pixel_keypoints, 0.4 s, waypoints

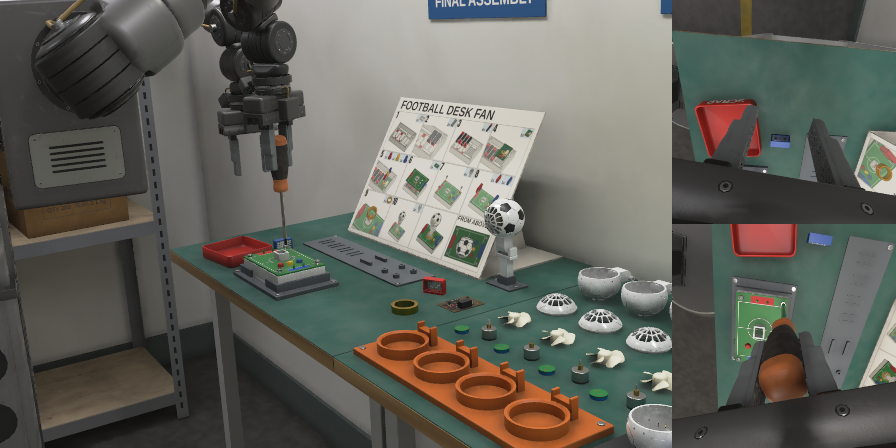R -102 -111 1509, 7 96 26, 63 -24 74, 29. L -171 -115 1724, 6 97 25, 93 -15 34, 48. Base. Camera 469, -6 -97 -25

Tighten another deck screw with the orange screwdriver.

R437308501431409514455407488 L410327500 B500500500
